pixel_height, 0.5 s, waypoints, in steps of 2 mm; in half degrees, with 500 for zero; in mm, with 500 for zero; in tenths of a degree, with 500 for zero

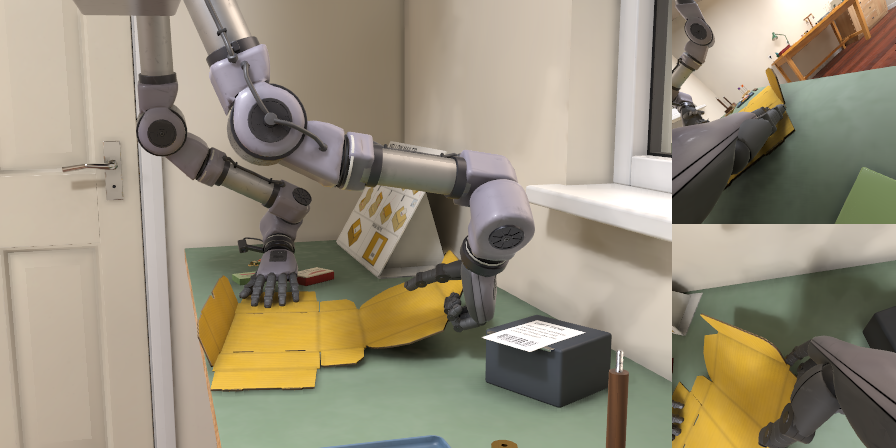R 141 305 1136, -72 44 53, 65 69 31, 53, tips 15 1 125, 25 93 126, 5 44 74, -11 40 66, -27 38 59. L -137 424 1490, 1 97 -25, 3 25 97, 34, tips 56 -104 74, 31 -147 92, 5 -159 95, -20 -147 92, -44 -122 86. Base. Camera 1180, 0 16 99, 100 1 0

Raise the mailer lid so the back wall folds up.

R411276459523460494499t500499500i500498500m500499501r500501500l500500499 L268321371512499502484t500500500i497523522m500530527r501511514l501501501 B500500500
